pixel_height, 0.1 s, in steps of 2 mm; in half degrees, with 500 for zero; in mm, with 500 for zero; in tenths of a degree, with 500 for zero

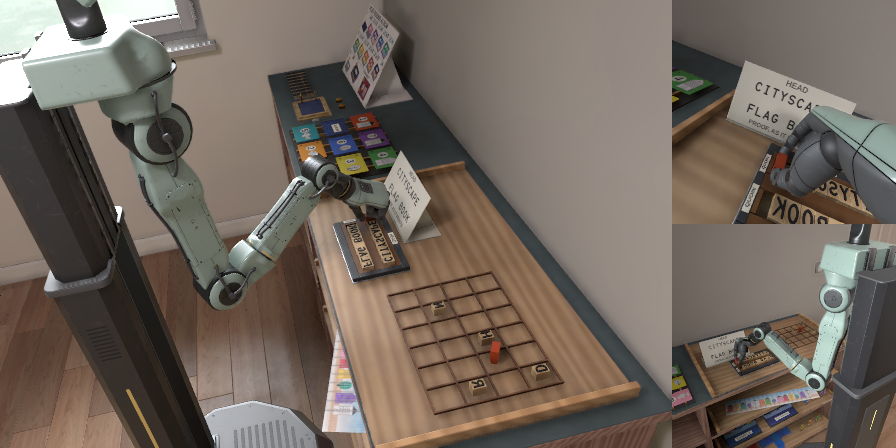R -13 911 1287, -6 95 31, 98 0 18, 11, tips 20 36 148, 21 78 149, 8 54 76, -13 51 67. Base. Camera 1802, -7 58 81, 99 12 0

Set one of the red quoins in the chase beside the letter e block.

R369214445500500500499t500499500i500501500m500500500r500499501 B500500500
